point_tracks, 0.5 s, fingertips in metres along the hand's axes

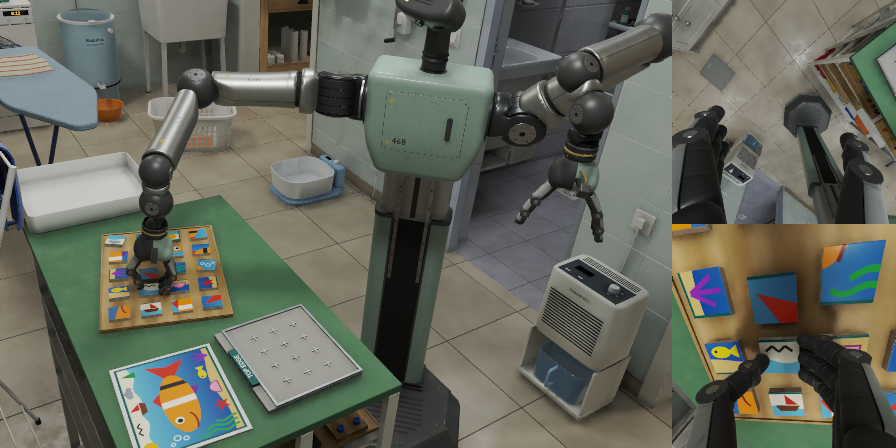R -457 148 1595, -19 85 49, 95 3 31, 32, tips 0 -26 145, 23 24 146, 0 24 147, -23 24 146. L 446 -2 1286, -7 86 51, -98 -16 14, 126, tips 0 76 145, 23 -74 147, 0 -74 147, -23 -74 147. Base. Camera 1003, 7 -86 -51
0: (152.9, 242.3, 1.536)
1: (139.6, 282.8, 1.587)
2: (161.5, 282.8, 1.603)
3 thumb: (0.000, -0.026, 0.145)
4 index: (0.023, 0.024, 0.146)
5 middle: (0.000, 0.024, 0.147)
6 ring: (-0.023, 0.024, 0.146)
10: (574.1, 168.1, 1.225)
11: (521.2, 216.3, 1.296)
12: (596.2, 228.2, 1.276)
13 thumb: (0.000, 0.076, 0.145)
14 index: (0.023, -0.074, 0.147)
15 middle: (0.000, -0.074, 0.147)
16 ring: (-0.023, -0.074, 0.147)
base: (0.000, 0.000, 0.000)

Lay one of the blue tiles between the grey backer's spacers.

0: (162.7, 235.2, 1.495)
1: (152.9, 278.2, 1.545)
2: (167.0, 276.6, 1.561)
3 thumb: (0.000, -0.012, 0.141)
4 index: (0.023, 0.017, 0.144)
5 middle: (0.000, 0.017, 0.144)
6 ring: (-0.023, 0.018, 0.145)
10: (574.1, 168.0, 1.225)
11: (521.2, 216.2, 1.296)
12: (596.2, 228.2, 1.276)
